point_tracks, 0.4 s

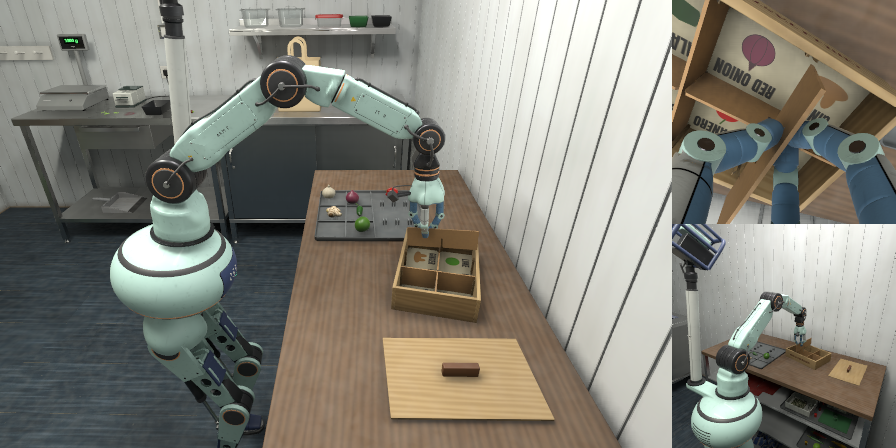R 233 19 1102, 8 89 44, 27 -45 85, 0, tips 0 -9 146, 6 5 146, -5 5 146. Base. Camera 673, -1 -87 -49
0: (425.5, 187.2, 1.049)
1: (424.4, 231.9, 1.094)
2: (425.0, 228.4, 1.111)
3: (0.000, -0.009, 0.146)
4: (0.006, 0.005, 0.146)
5: (-0.005, 0.005, 0.146)
base: (0.000, 0.000, 0.000)

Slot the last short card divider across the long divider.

0: (423.4, 190.9, 1.055)
1: (422.5, 235.6, 1.098)
2: (423.3, 231.0, 1.119)
3: (0.000, 0.006, 0.138)
4: (-0.011, -0.006, 0.134)
5: (0.011, -0.006, 0.134)
